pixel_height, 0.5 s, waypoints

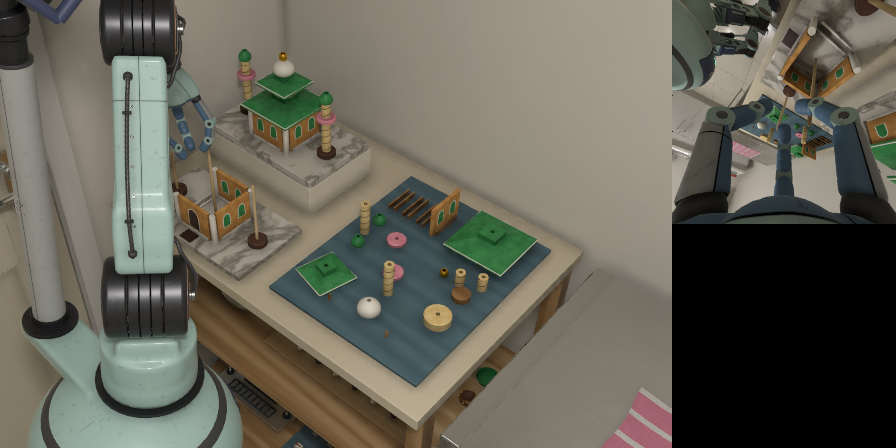R -268 964 1269, 23 94 -26, 63 6 77, 29, tips 0 -23 147, 20 12 146, -19 11 146. Base. Camera 1180, 0 67 74, 100 0 0

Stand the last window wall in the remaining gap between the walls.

R252131249499462510501t500500500i501500500m499500501 B500500500
